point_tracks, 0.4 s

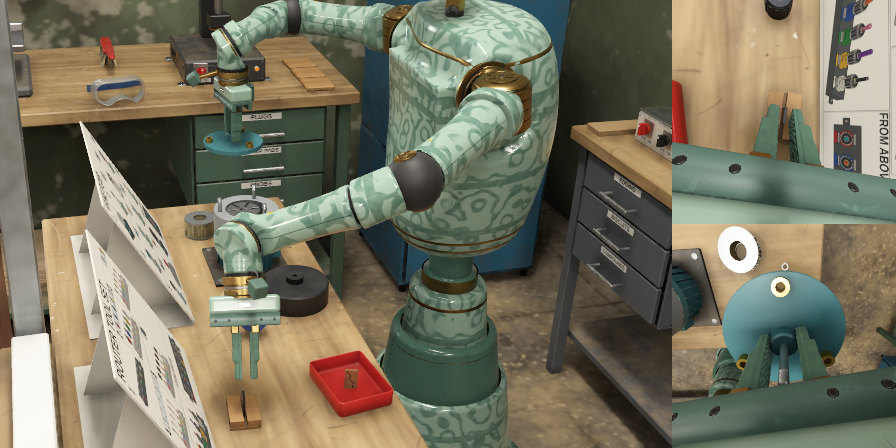R -228 -198 2128, -3 90 44, -46 -41 79, 27. L -143 235 1526, 3 100 -5, -99 2 -12, 13. Base. Camera 979, 4 -89 -45
0: (231.4, 81.5, 2.074)
1: (236.2, 137.1, 2.109)
2: (228.2, 130.0, 2.146)
10: (243.2, 294.9, 1.533)
11: (234.9, 370.9, 1.524)
12: (255.5, 370.0, 1.528)
base: (0.000, 0.000, 0.000)

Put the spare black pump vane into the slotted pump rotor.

0: (232.0, 80.7, 2.074)
1: (234.4, 134.4, 2.119)
2: (230.9, 131.2, 2.135)
10: (238.2, 297.2, 1.533)
11: (232.1, 373.5, 1.524)
12: (252.7, 371.9, 1.530)
